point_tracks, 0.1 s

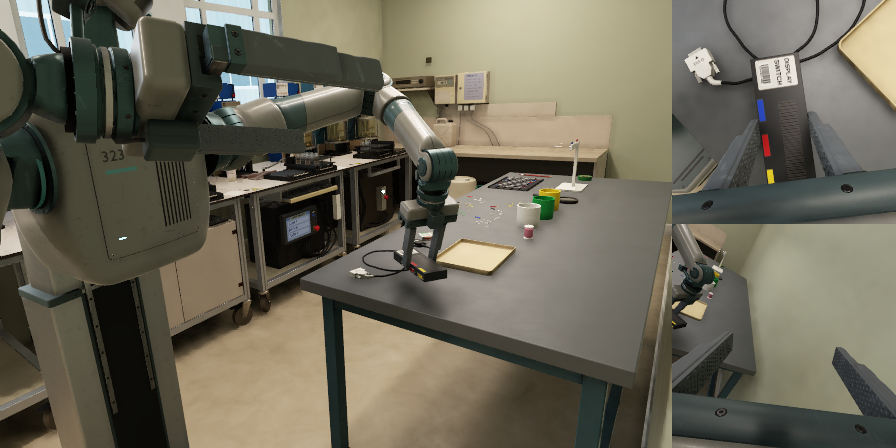R -11 -103 408, 84 -6 54, 51 -23 -83, 128. L 207 89 1090, -5 84 55, 95 -13 27, 60. Camera 465, -5 -96 -28
0: (191.8, 100.4, 0.343)
1: (289.5, 142.1, 0.469)
2: (369.1, 70.3, 0.346)
10: (426.1, 218.4, 1.025)
11: (432.7, 256.7, 1.101)
12: (403.8, 261.4, 1.080)

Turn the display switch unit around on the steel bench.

0: (191.7, 100.5, 0.343)
1: (289.4, 142.0, 0.469)
2: (368.9, 70.2, 0.346)
10: (427.7, 218.0, 1.022)
11: (428.3, 256.2, 1.101)
12: (406.1, 262.4, 1.069)
